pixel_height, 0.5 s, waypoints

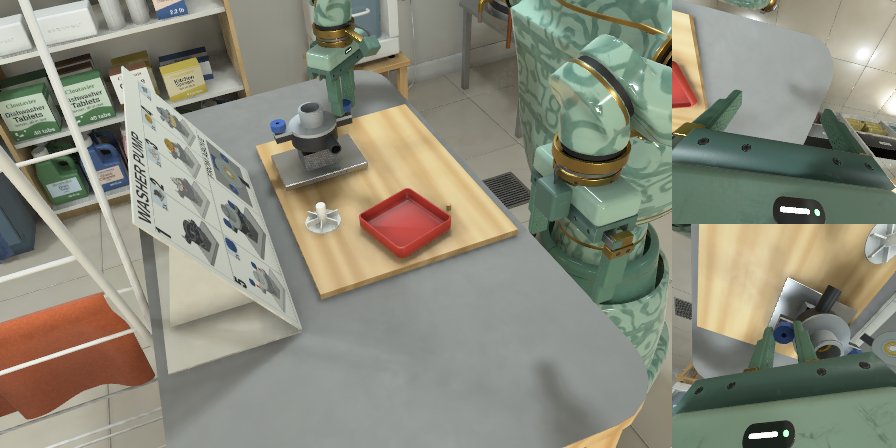R -48 533 934, 0 100 0, -57 0 -82, 26. L 208 489 474, 0 100 0, 31 0 -95, 110. Base. Camera 658, -8 66 75, 99 11 0

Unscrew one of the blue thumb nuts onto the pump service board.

R342102128499425500474 L568254169 B500500500
